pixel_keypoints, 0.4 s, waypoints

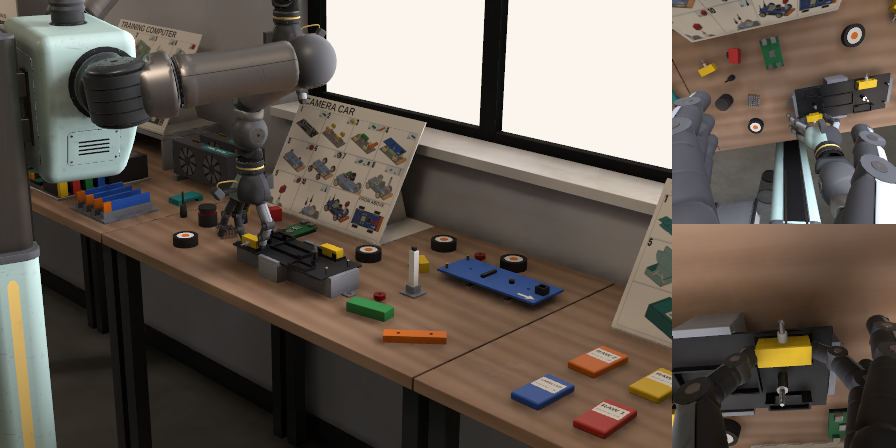R -179 29 2280, 0 95 33, -68 -24 69, 43, tips 0 -31 144, 23 81 144, 0 29 146, -23 81 144. L -107 -295 2341, 0 94 33, 47 29 -83, 126, tips 0 76 145, 23 -74 147, 0 -74 147, -23 -74 147. Base. Camera 1623, 0 -94 -33

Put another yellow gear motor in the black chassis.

R414439500426525499406514501t500499500i500500500m500501500r500500500 L450218500466309500437291500
